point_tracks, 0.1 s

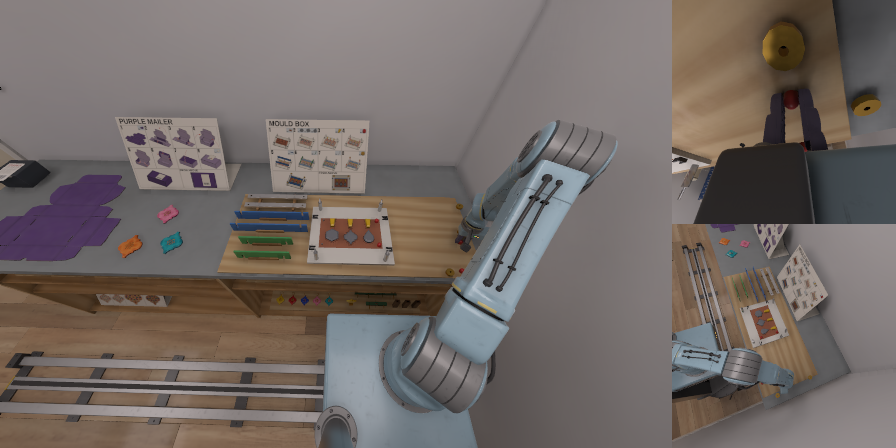R 466 62 846, 0 59 81, 96 23 -16, 15. Base. Head 1 54. Camera 742, 0 -59 -80
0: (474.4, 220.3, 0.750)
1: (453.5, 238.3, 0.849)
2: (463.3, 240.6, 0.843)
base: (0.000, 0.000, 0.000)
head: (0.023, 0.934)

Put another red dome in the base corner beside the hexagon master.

0: (474.9, 219.8, 0.747)
1: (454.6, 238.1, 0.846)
2: (462.9, 240.0, 0.841)
